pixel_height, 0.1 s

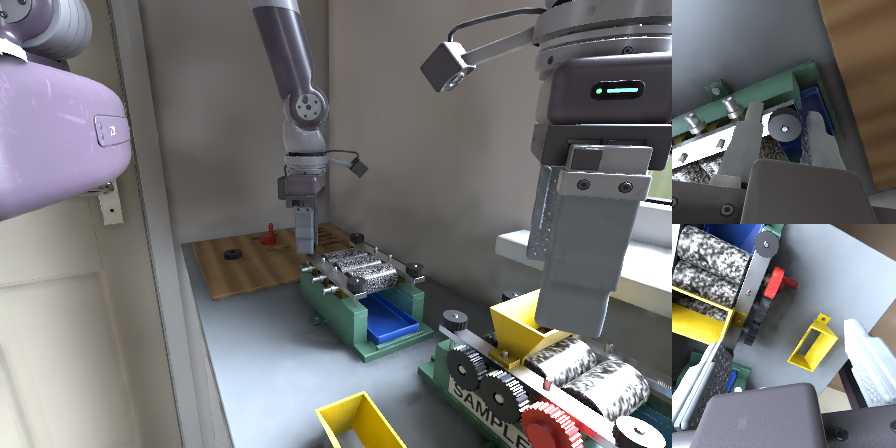R 146 93 203, 0 100 0, -44 0 -90, 94. L -50 198 555, -1 100 0, 11 0 99, 34. Base. Camera 304, 0 28 96, 100 0 0

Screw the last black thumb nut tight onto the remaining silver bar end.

R556270211 L307242105500500500479 B500500500
